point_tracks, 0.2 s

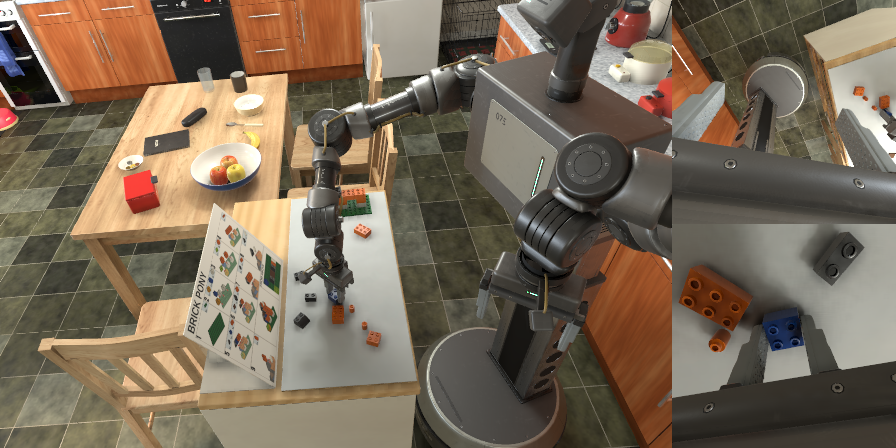R -1 199 1306, 8 72 69, -72 -44 53, 34. L 282 153 697, 8 71 70, -85 -31 42, 110. Base. Camera 1078, -8 -71 -69
0: (331.0, 265.4, 1.223)
1: (341.4, 297.9, 1.292)
2: (327.8, 288.1, 1.321)
10: (538.7, 273.5, 0.614)
11: (478.6, 307.3, 0.724)
12: (566.5, 341.7, 0.670)
base: (0.000, 0.000, 0.000)

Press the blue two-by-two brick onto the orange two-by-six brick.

0: (331.0, 265.4, 1.223)
1: (337.1, 294.9, 1.301)
2: (332.0, 291.2, 1.312)
10: (538.7, 273.5, 0.614)
11: (478.6, 307.3, 0.724)
12: (566.4, 341.7, 0.670)
